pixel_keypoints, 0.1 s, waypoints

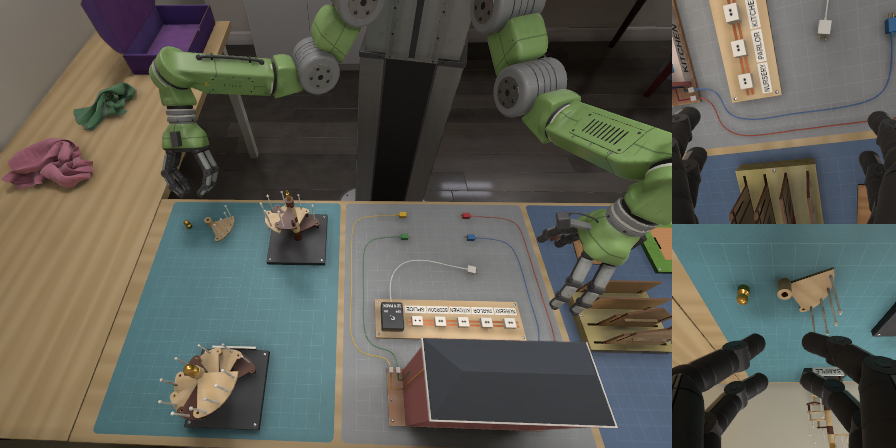R -334 -82 793, 2 94 34, 100 -1 -3, 28, tips 18 -22 147, 18 22 146, -18 22 147, -18 -22 147. L 420 88 636, -16 61 78, 23 -75 63, 126, tips 18 74 147, 18 -74 147, -18 -74 147, -18 74 147. Base. Camera 734, -3 -54 -84

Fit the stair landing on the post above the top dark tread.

R351377522350454520372452521t500499500i500500500m500500500r500501500 L770512500 B500501500
